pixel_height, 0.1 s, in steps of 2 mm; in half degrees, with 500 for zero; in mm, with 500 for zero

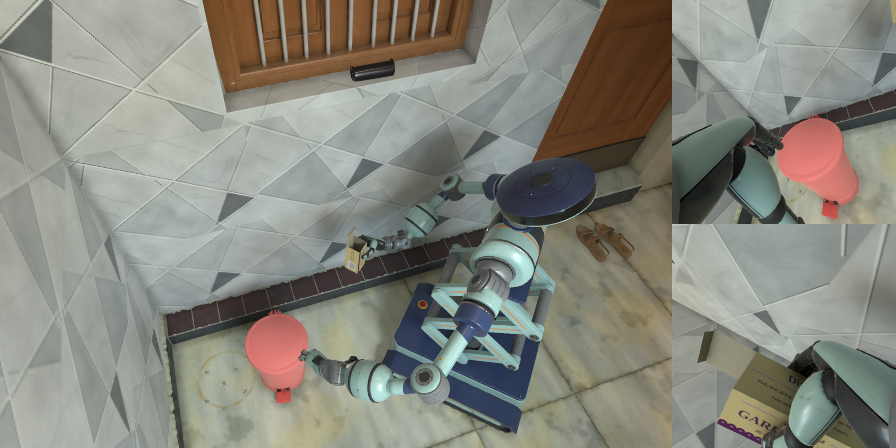R 99 1640 1118, -64 -13 -75, -76 4 64, 59, tips 15 10 124, 21 84 125, 4 84 125, -13 86 122. L -54 1703 653, -5 100 6, 70 7 -71, 96, tips 15 12 123, 21 -106 124, 4 -106 125, -13 -107 122. Camera 2301, 1 79 61, 100 -1 0

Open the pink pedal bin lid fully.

R355253320500500500485t500513499i500495500m500494499r500499500 L317367289t500500500i500500500m500500500r500500500
